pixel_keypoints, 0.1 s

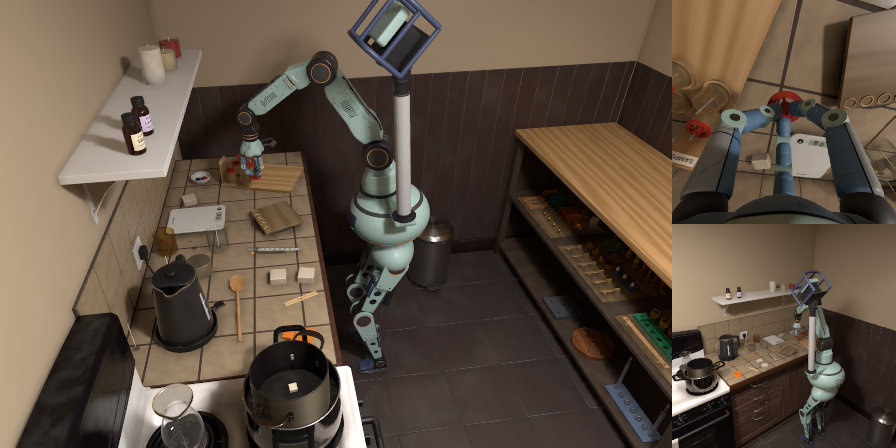R -334 -211 2036, 1 82 57, -18 56 -81, 8, tips 0 -11 146, 13 7 147, -9 5 146. Base. Camera 2034, -2 -82 -57

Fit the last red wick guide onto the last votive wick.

R411375517414414514413416520t500509495i485491491m514497493 B500500500
